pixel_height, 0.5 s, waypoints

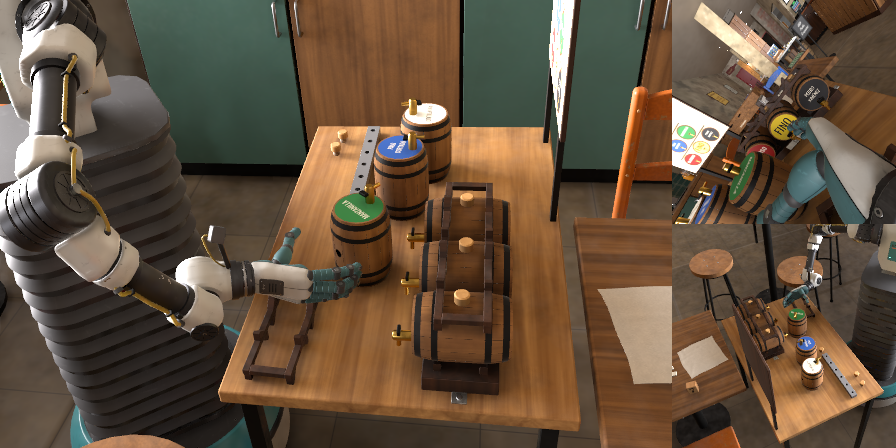R -92 786 963, 64 8 76, 75 14 -65, 96, tips 15 -22 118, 21 115 119, 4 116 120, -12 116 116, -28 113 96. Base. Camera 918, -6 60 79, 100 10 0

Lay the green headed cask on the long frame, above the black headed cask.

R332250112470487502500t500499499i500500500m500500500r500500500l499500500 B500500500
